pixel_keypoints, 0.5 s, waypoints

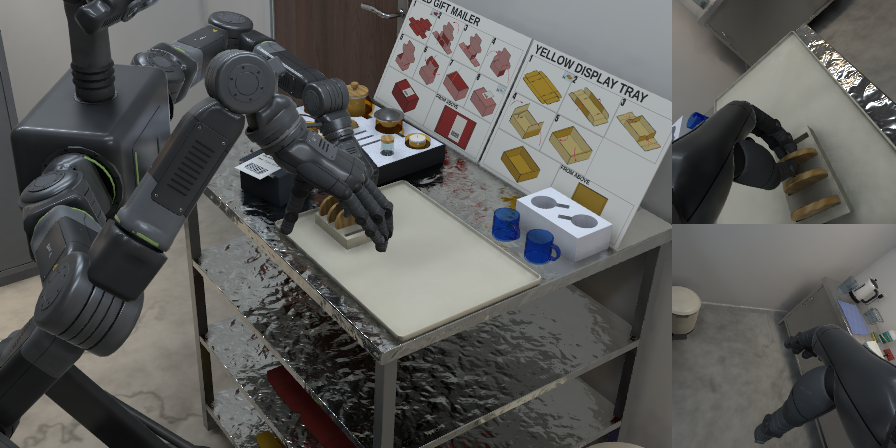R -2 6 1157, 0 85 53, 99 7 -11, 96, tips 15 -12 123, 21 106 124, 4 106 125, -13 107 122, -28 104 102. L 24 -30 1870, 0 84 54, -55 -45 70, 5, tips 15 -35 125, 24 -55 126, 7 -55 125, -10 -40 66, -21 -39 59. Base. Camera 1036, 0 -85 -53

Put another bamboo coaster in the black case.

R497375500 L512371491509448490515455492t500490497i499504499m499502499r500500496l501500497 B500500500
